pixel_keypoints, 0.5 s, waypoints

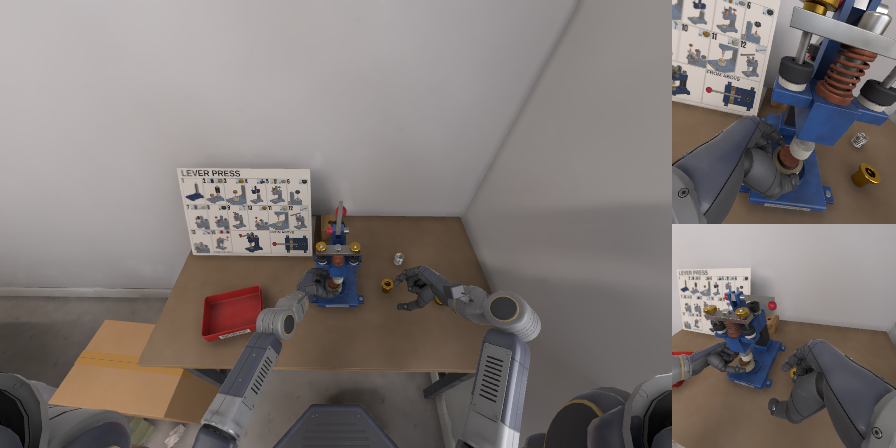R 156 170 623, -64 50 58, 1 -75 67, 29, tips 15 16 124, 15 77 126, 6 43 74, -10 40 66, -21 39 60. L -11 181 769, 73 23 65, 33 71 -63, 27, tips 15 -19 124, 16 -76 125, 6 -45 63, -10 -42 56, -22 -42 51. Base. Head 0 49. Camera 752, 0 -66 -75

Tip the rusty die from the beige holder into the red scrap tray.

R606574499564614503561591496t500500500i500500500m500500500r499500500l501500500 L425589446461605466458591455t503474493i502526493m500500500r500500500l500500500 B500500500
